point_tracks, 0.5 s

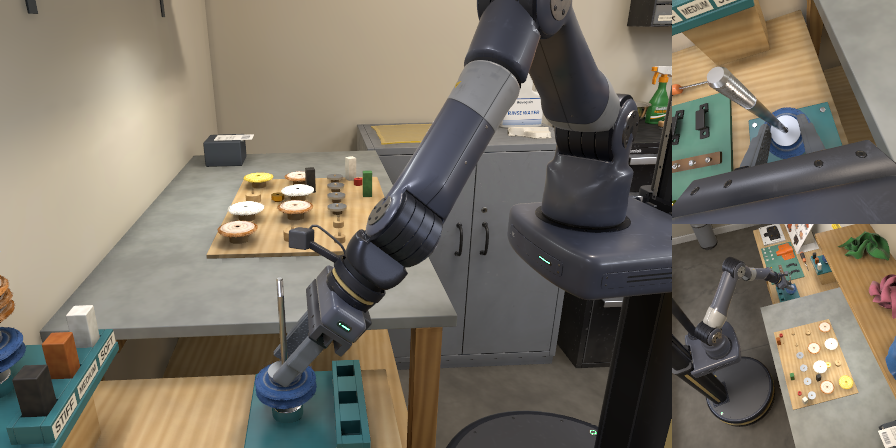R -63 172 661, -63 74 23, -9 -36 93, 40. Base. Camera 1302, -2 -93 -36
0: (345.6, 292.3, 0.634)
1: (284.4, 376.6, 0.633)
2: (284.4, 347.7, 0.689)
base: (0.000, 0.000, 0.000)

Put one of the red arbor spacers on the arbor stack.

0: (345.6, 294.2, 0.635)
1: (284.8, 382.4, 0.628)
2: (284.4, 346.5, 0.697)
